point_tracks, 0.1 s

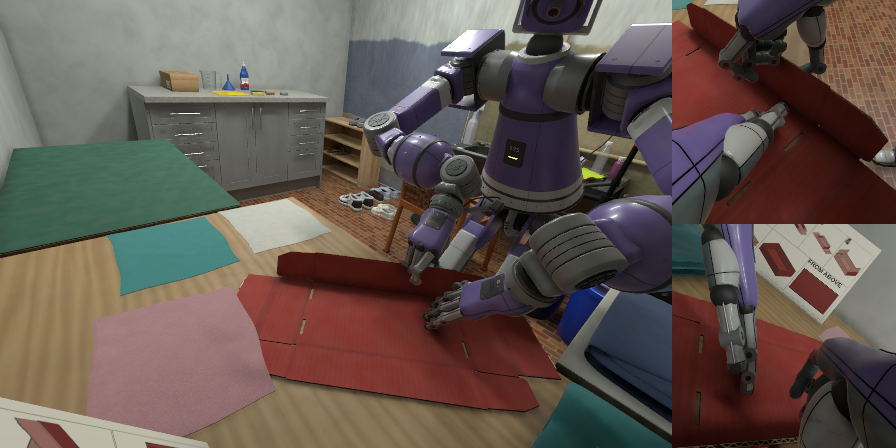R 168 110 606, -17 92 36, -61 19 -77, 30, tips 17 16 107, 16 78 107, 6 44 74, -10 40 66. L 266 171 523, 39 75 54, 83 -4 -56, 30, tips 56 -104 75, 27 -144 97, 5 -153 102, -17 -145 98. Base. Camera 406, 8 -88 -46
0: (438.6, 223.0, 0.563)
1: (425.8, 275.2, 0.625)
2: (415.7, 283.7, 0.586)
3: (0.017, 0.016, 0.107)
4: (0.016, 0.078, 0.107)
5: (0.006, 0.044, 0.074)
6: (-0.010, 0.040, 0.066)
10: (482.5, 278.3, 0.458)
11: (509.0, 326.6, 0.509)
12: (476.3, 322.3, 0.537)
13: (0.056, -0.104, 0.075)
14: (0.027, -0.144, 0.097)
15: (0.005, -0.153, 0.102)
16: (-0.017, -0.145, 0.098)
base: (0.000, 0.000, 0.000)

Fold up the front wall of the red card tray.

0: (438.4, 223.6, 0.562)
1: (425.6, 275.7, 0.625)
2: (415.5, 284.2, 0.586)
3: (0.016, 0.015, 0.106)
10: (478.7, 281.4, 0.465)
11: (508.5, 327.9, 0.513)
12: (477.2, 324.3, 0.541)
14: (0.027, -0.143, 0.097)
15: (0.004, -0.151, 0.104)
16: (-0.017, -0.143, 0.100)
